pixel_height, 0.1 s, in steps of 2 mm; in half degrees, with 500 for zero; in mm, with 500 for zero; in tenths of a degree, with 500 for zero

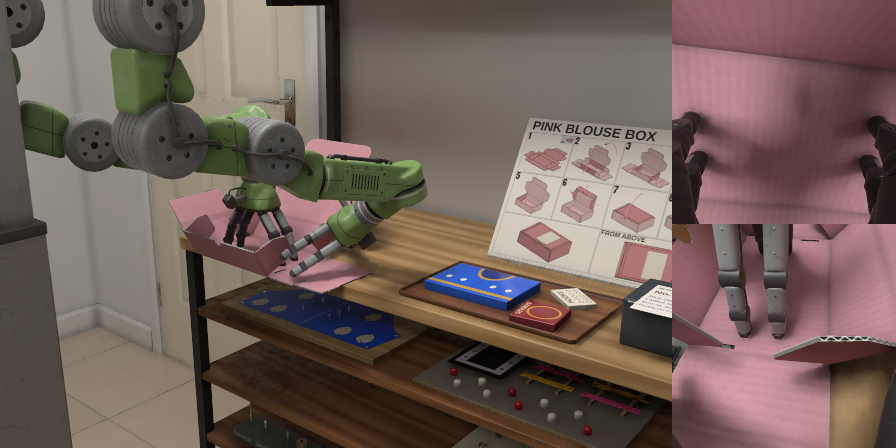R -47 461 1400, -64 64 41, 54 0 84, 126, tips 18 -100 127, 18 97 134, -18 101 130, -18 -102 129. L -162 472 1454, 1 100 1, -79 0 62, 126, tips 19 75 146, 18 -75 146, -18 -75 146, -18 76 146. Base. Camera 1266, 0 28 96, 100 1 0

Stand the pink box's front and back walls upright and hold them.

R304252404509498514500t500499499i500506493m500501499r500499499 L258257390499501501494t498493503i500505502m500502501r500493502
